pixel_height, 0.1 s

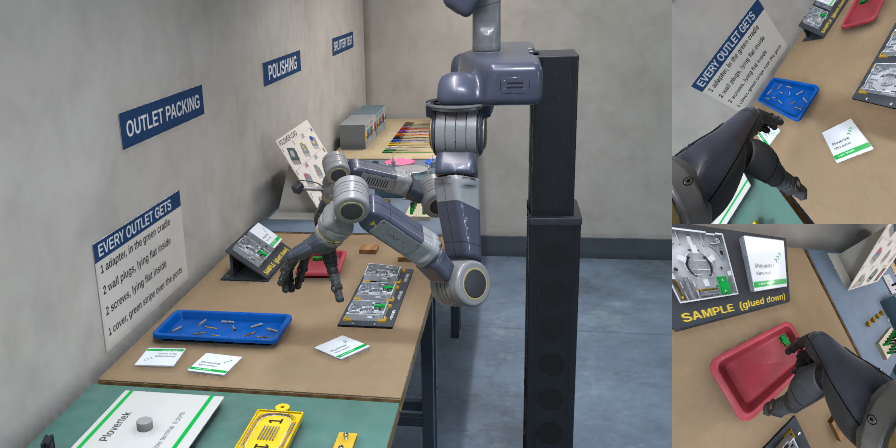R -54 690 2159, 8 97 -23, -32 24 92, 58, tips 15 -3 125, 15 97 125, 6 44 74, -10 41 66, -21 39 60. L -65 592 1569, 0 100 0, 75 0 -66, 96, tips 15 12 123, 21 -106 124, 4 -106 125, -13 -107 122, -28 -104 102. Base. Camera 756, -1 28 96, 100 4 0

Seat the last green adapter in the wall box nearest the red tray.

R318243068498534500499t500500500i500500500m500500500r500500500l501500499 L316289165500500500500
